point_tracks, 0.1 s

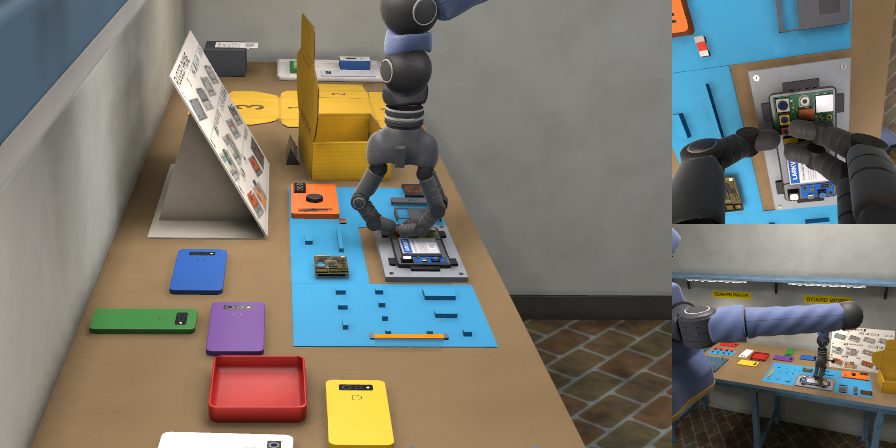R 100 14 1781, -3 94 33, 99 7 -12, 6, tips 0 -16 159, 15 15 160, -15 11 158. Base. Camera 622, 3 -94 -33
0: (401.1, 159.3, 1.742)
1: (389.5, 231.4, 1.782)
2: (405.8, 232.6, 1.779)
3: (0.000, -0.016, 0.159)
4: (0.015, 0.015, 0.160)
5: (-0.015, 0.011, 0.158)
base: (0.000, 0.000, 0.000)

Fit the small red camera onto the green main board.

0: (401.8, 155.9, 1.740)
1: (389.5, 228.1, 1.781)
2: (407.0, 229.3, 1.777)
3: (0.000, -0.015, 0.159)
4: (0.015, 0.018, 0.162)
